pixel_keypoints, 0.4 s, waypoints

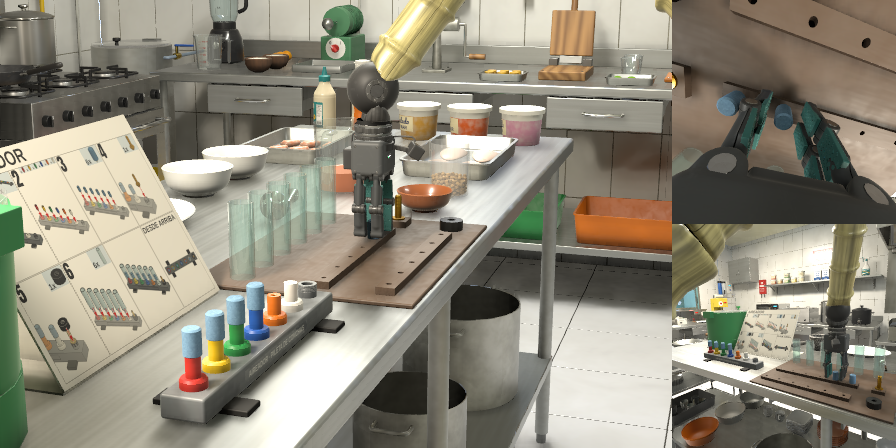R 64 -2 1917, 1 97 24, -33 23 -92, 41. Base. Camera 1388, -1 -97 -24

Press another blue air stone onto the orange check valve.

R536395500539496491535500510 B500500500
